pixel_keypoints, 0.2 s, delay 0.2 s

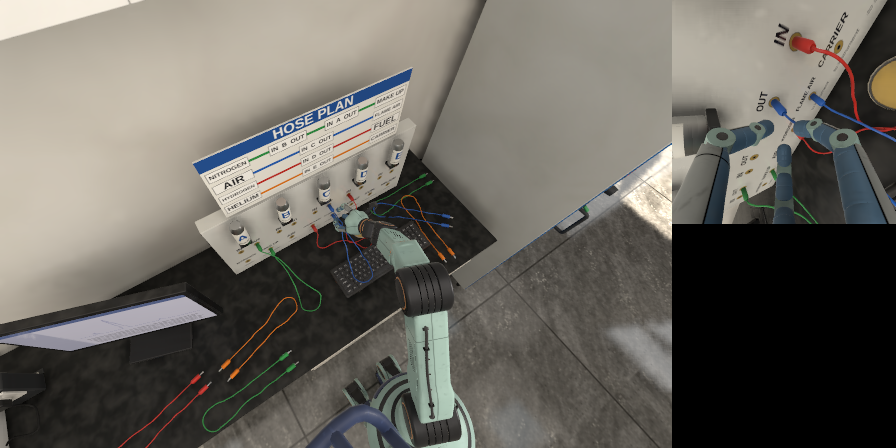R 17 -32 1171, -54 -26 80, 18 89 42, 26, tips 0 -22 147, 18 11 147, -18 11 147. Base. Camera 1216, 1 -46 -89

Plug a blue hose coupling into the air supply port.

R532512463510488464512509469t500499500i501500500m499500500
